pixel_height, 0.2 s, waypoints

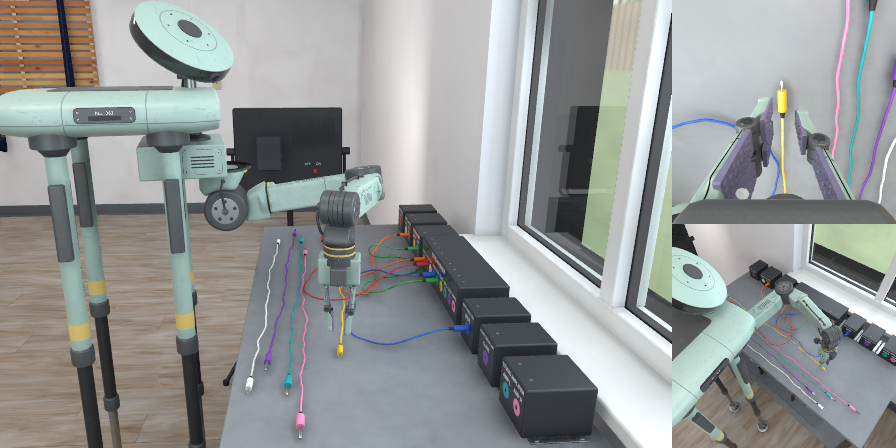R 6 527 1054, 0 100 0, -100 0 6, 23. Base. Camera 597, 0 29 96, 100 0 0

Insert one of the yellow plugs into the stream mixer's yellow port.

R339326059500499500500 B500500500
